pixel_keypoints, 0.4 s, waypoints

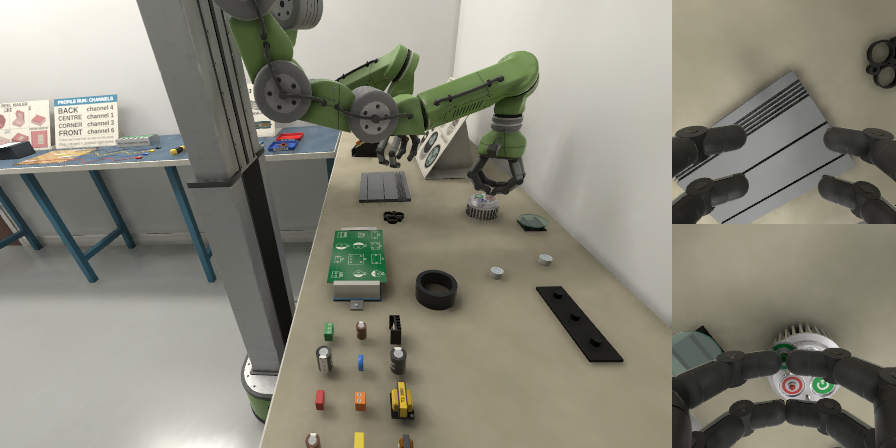R 383 -80 739, 8 86 50, -79 -25 56, 2, tips 18 -9 131, 18 9 131, -18 7 130, -18 -6 130. L 179 -173 873, 8 86 51, -67 43 -61, 47, tips 18 32 131, 18 -31 131, -18 -31 131, -18 32 131. Base. Camera 413, -8 -86 -51

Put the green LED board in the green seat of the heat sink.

R653363564648433563642432557t500503497i500494497m500497498r500503498 L562345500553415497568403503t500500501i500500500m500500500r500500500 B500500500
